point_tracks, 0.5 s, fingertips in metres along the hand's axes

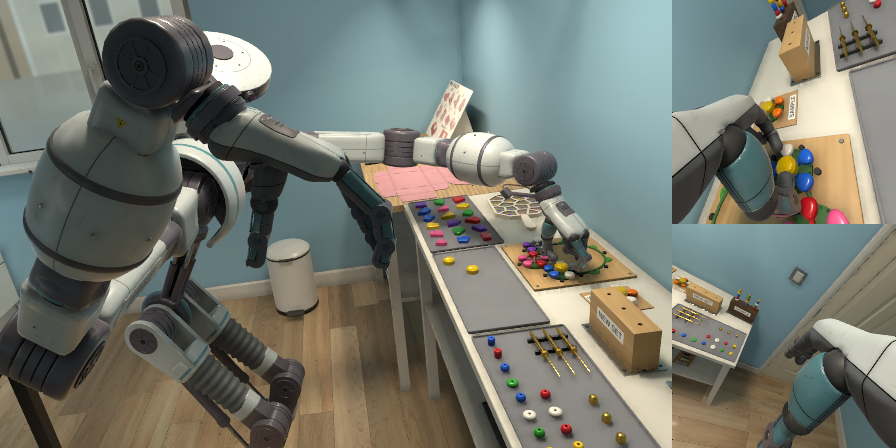R -21 29 598, 14 92 37, 98 -7 -19, 119, tips 21 -14 152, 30 130 154, 6 130 155. L 563 102 1325, 13 91 39, -48 -29 83, 20, tips 25 -30 134, 26 -85 135, 8 -54 86. Camera 1546, -13 -92 -37
0: (298.1, 144.2, 0.553)
1: (256.4, 252.8, 0.611)
2: (377.9, 245.1, 0.584)
3 thumb: (0.021, -0.014, 0.152)
4 index: (0.030, 0.130, 0.154)
5 middle: (0.006, 0.130, 0.155)
10: (565.0, 219.8, 1.278)
11: (556.5, 261.6, 1.341)
12: (569.8, 267.2, 1.308)
13 thumb: (0.025, -0.030, 0.134)
14 index: (0.026, -0.085, 0.135)
15 middle: (0.008, -0.054, 0.086)

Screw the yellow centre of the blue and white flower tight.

0: (298.7, 144.4, 0.553)
1: (256.9, 252.9, 0.611)
2: (378.5, 245.3, 0.584)
10: (563.4, 219.3, 1.281)
11: (553.2, 263.5, 1.335)
12: (570.6, 264.3, 1.320)
13 thumb: (0.024, -0.030, 0.133)
14 index: (0.025, -0.086, 0.135)
15 middle: (0.008, -0.055, 0.093)
